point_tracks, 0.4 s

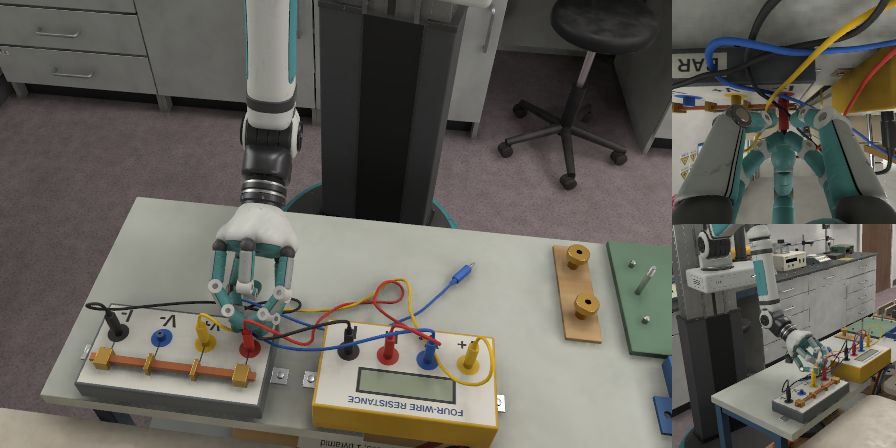R -112 123 759, -11 97 -21, 51 -12 -85, 20, tips 0 -26 146, 25 -8 147, 5 4 141, 12 -17 93, -6 -3 141. Base. Camera 739, 1 -66 -75
0: (258.1, 227.9, 0.784)
1: (239.5, 320.7, 0.776)
2: (251.9, 321.2, 0.742)
3: (0.000, -0.026, 0.146)
4: (0.025, -0.008, 0.147)
5: (0.005, 0.004, 0.141)
6: (0.012, -0.017, 0.093)
7: (-0.006, -0.003, 0.141)
base: (0.000, 0.000, 0.000)

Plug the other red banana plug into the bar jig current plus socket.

0: (257.4, 227.0, 0.781)
1: (238.3, 320.2, 0.774)
2: (251.3, 320.6, 0.738)
4: (0.025, -0.009, 0.147)
5: (-0.008, -0.005, 0.130)
7: (0.007, 0.007, 0.130)
